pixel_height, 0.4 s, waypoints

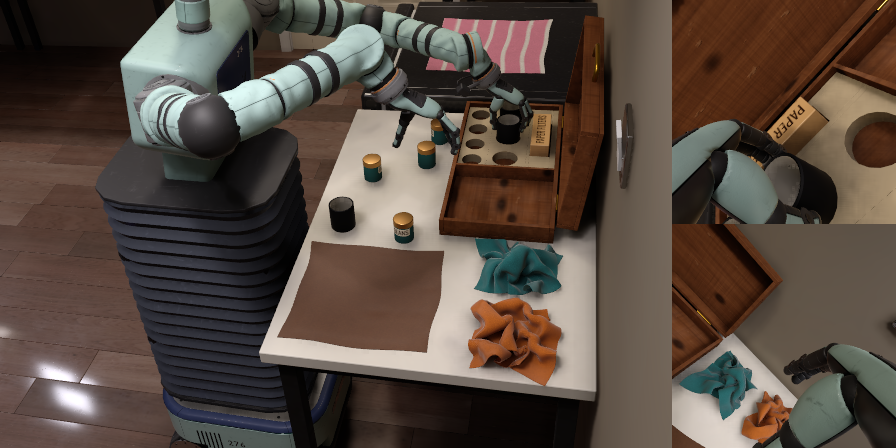R 74 791 1185, 0 100 0, 97 0 -24, 81, tips 13 -10 103, 18 89 104, 3 90 105. L 288 1025 1580, 0 100 0, -97 0 23, 44, tips 13 -8 105, 18 -65 106, 4 -66 106. Base. Camera 1087, -6 62 78, 100 10 0

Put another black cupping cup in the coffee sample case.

R424143296 L508129052500500500485t501482498i499510498m500508498 B500500500
